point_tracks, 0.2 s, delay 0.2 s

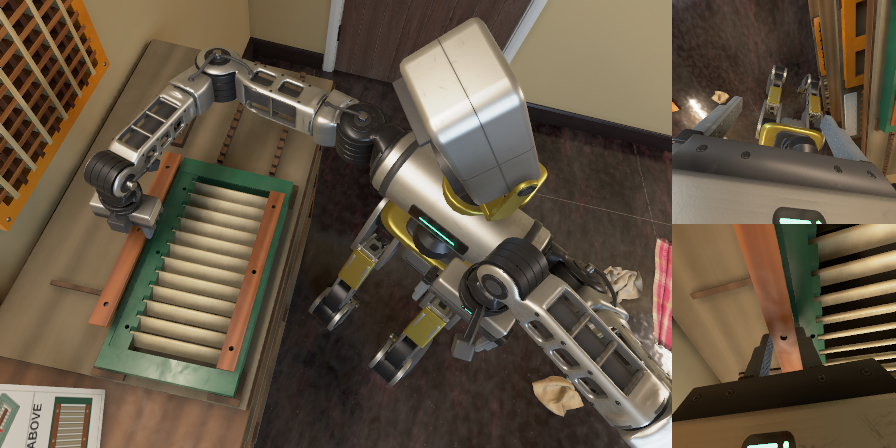R -401 10 903, -18 44 88, 97 25 7, 33. L 179 148 700, -12 45 88, -75 -63 22, 110. Base. Camera 950, 12 -45 -89
0: (123.3, 199.6, 0.797)
1: (124.4, 224.9, 0.901)
2: (150.5, 231.4, 0.905)
10: (479.7, 293.1, 0.594)
11: (416.0, 289.6, 0.714)
12: (482.5, 345.0, 0.686)
base: (0.000, 0.000, 0.000)

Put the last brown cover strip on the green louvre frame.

0: (141.2, 219.8, 0.796)
1: (148.8, 245.3, 0.901)
2: (158.6, 247.7, 0.902)
10: (479.8, 293.3, 0.594)
11: (416.1, 289.8, 0.714)
12: (482.6, 345.2, 0.686)
